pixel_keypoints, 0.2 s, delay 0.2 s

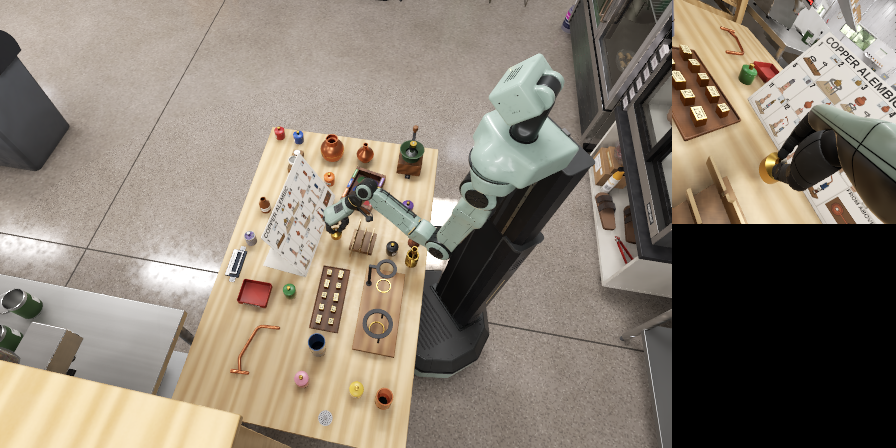R 0 25 1775, 1 50 86, -98 19 -11, 3, tips 19 41 148, 21 70 150, 8 54 75, -13 51 68. Base. Camera 1634, -3 -51 -86

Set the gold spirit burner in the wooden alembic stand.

R496505462498527464495528464t503520493i503480493m500500500r500499501 B500500500
